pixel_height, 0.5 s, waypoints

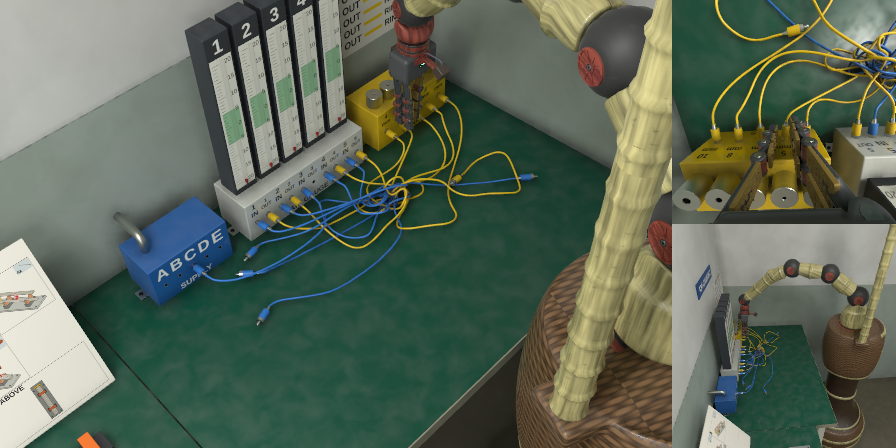R 89 1102 1311, -3 100 4, -73 0 -69, 19. Base. Camera 1186, -5 74 67, 100 6 0

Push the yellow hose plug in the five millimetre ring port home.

R408115079500500500500 B500500500
